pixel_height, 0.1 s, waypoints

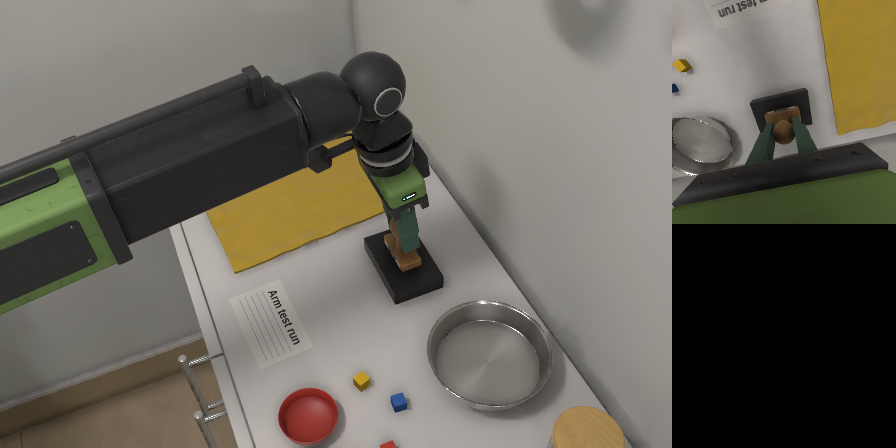R 33 732 642, 13 99 5, -36 0 93, 30. Camera 807, -6 74 67, 100 8 0

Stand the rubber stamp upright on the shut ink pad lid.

R403234069499500501470
